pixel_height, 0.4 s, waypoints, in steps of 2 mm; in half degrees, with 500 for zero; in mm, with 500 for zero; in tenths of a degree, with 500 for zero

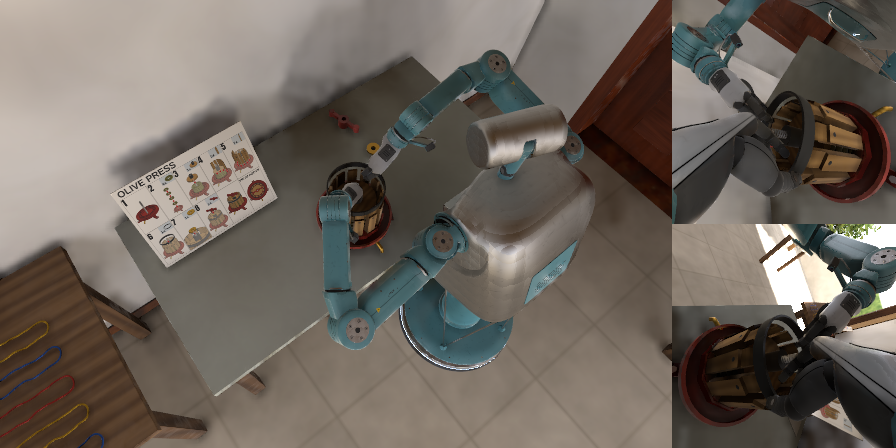R 117 1143 723, -27 94 23, -62 2 -79, 14, tips 15 26 124, 15 67 125, 6 44 74. L 31 1143 614, -28 94 21, -61 0 -79, 14, tips 15 -26 124, 15 -68 125, 7 -43 75. Base. Camera 2107, 1 90 43, 100 -1 0

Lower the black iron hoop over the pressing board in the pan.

R370174477500500500486t501521493i500500500m500500500 L342204476502501499486t501479493i500501500m500500500 B500500500
